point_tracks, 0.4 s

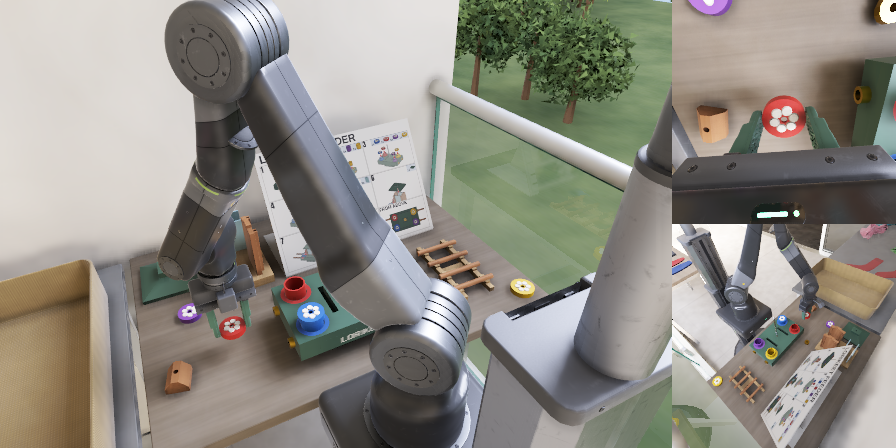R -205 198 907, 5 82 57, 91 -27 31, 50. Base. Camera 738, -6 -82 -57
0: (218.9, 277.9, 0.839)
1: (213.0, 329.9, 0.897)
2: (248.0, 317.8, 0.918)
base: (0.000, 0.000, 0.000)

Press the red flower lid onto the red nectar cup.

0: (250.8, 236.3, 0.831)
1: (245.7, 290.6, 0.891)
2: (275.4, 280.8, 0.909)
